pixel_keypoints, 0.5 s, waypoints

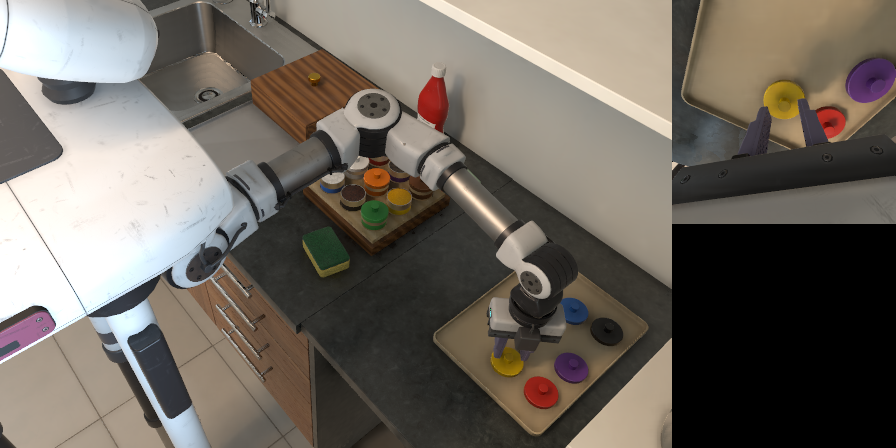R 300 217 1023, -1 67 74, 99 9 -7, 34. Base. Camera 951, 1 -67 -75

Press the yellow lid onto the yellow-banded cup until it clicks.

R687639514665694512677696514 B500500500
